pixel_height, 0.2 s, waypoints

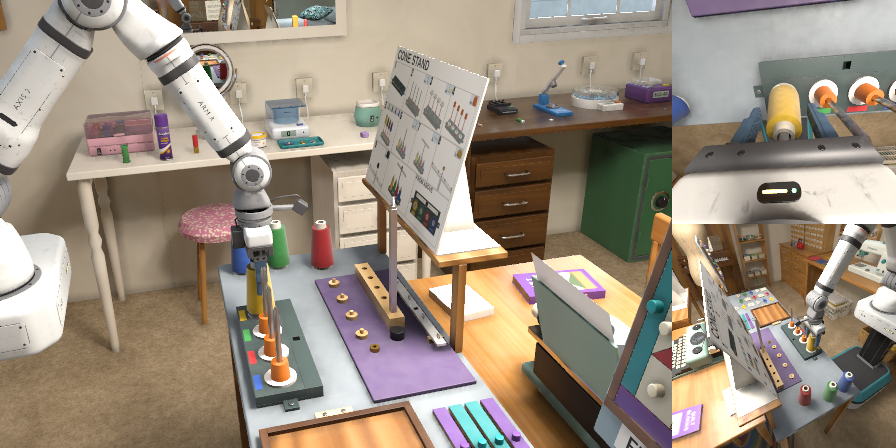R -166 576 1102, -1 100 0, 25 0 -97, 66. Camera 671, -1 39 92, 100 3 0

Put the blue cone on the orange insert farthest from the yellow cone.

R257266123
